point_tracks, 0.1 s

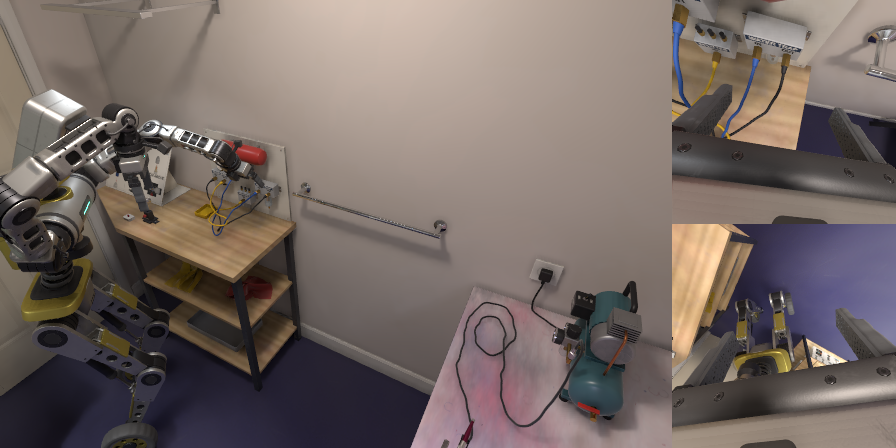R -503 -77 1040, 1 82 57, 28 55 -79, 110. L -340 -169 1540, 28 40 87, 87 27 -40, 110. Base. Camera 1784, -1 -82 -57
0: (131.1, 152.1, 0.971)
1: (147.4, 182.5, 1.091)
2: (142.3, 206.6, 0.988)
10: (232.6, 163.7, 1.435)
11: (261.4, 183.7, 1.514)
12: (235.4, 176.1, 1.566)
base: (0.000, 0.000, 0.000)

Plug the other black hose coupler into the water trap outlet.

0: (131.1, 152.0, 0.971)
1: (147.5, 182.4, 1.091)
2: (142.4, 206.5, 0.988)
10: (230.4, 162.3, 1.422)
11: (259.5, 182.7, 1.501)
12: (233.3, 174.9, 1.553)
